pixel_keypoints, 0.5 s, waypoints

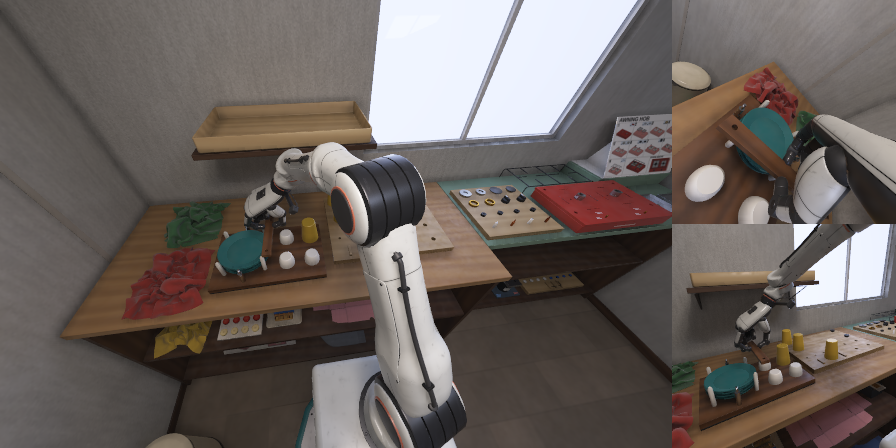R -249 12 837, 0 55 83, -99 12 -8, 12, tips 25 43 154, 25 88 157, 9 64 89, -14 60 80, -31 60 72. Base. Head -8 45. Camera 1590, 0 -71 -70

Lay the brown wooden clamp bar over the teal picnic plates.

R395495502409522501405522502t501513495i502487494m500500500r500500499l501499501 B500500500
